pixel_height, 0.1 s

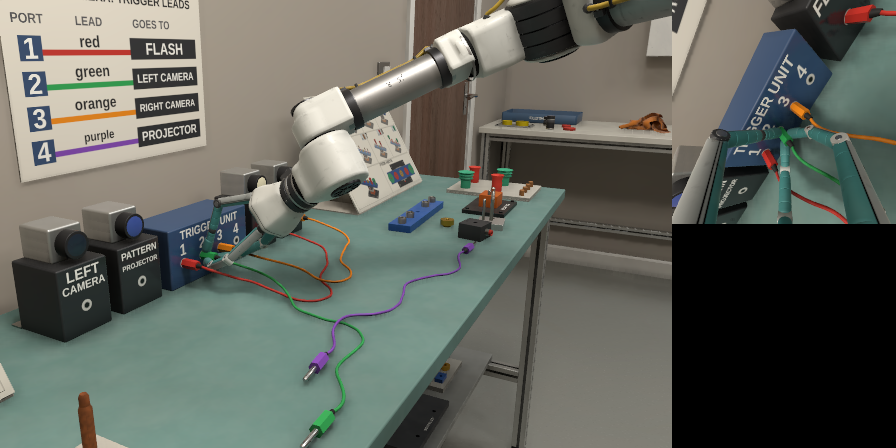R -207 329 949, -71 59 38, 52 81 -28, 9, tips 0 -11 196, 8 7 198, -9 7 199. Base. Camera 371, 0 28 96, 100 0 0

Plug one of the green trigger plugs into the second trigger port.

R208254041500500500526t500522491i467478480m536477480 B500500500
